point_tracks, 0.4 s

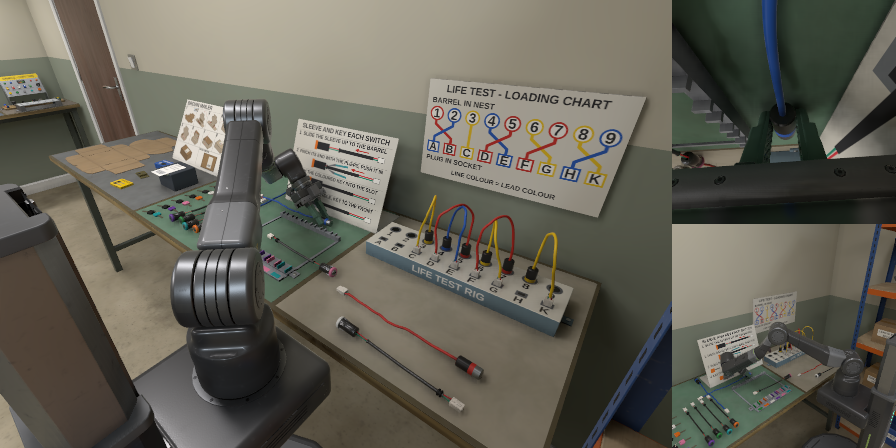R -43 -16 1191, 52 85 3, 63 -40 67, 22. Base. Camera 605, -2 -86 -51
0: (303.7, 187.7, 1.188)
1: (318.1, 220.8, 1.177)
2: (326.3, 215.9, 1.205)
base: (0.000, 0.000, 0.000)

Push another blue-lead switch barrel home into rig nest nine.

0: (303.7, 186.6, 1.186)
1: (320.2, 218.4, 1.183)
2: (324.1, 216.1, 1.196)
